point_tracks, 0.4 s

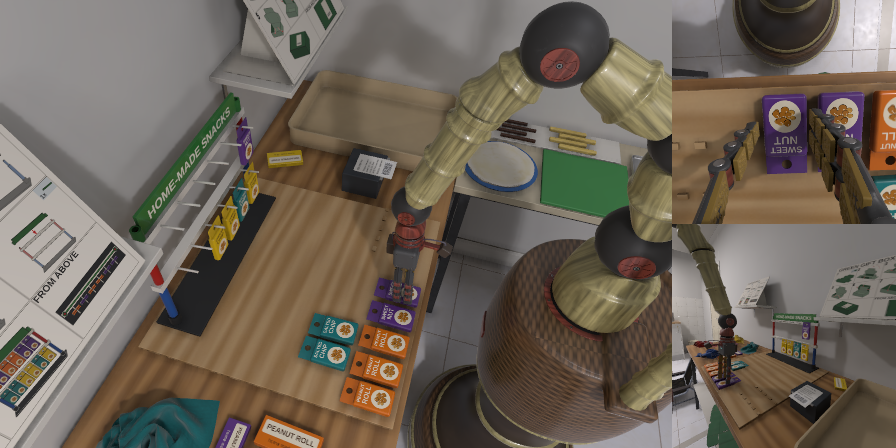R 170 149 1191, 6 67 74, -30 72 -63, 59. Base. Camera 1832, 2 -65 -76
0: (407.0, 253.2, 1.102)
1: (408.0, 271.3, 1.216)
2: (401.3, 297.3, 1.166)
base: (0.000, 0.000, 0.000)

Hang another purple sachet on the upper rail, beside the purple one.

0: (406.4, 259.0, 1.118)
1: (407.4, 276.3, 1.232)
2: (400.8, 302.1, 1.182)
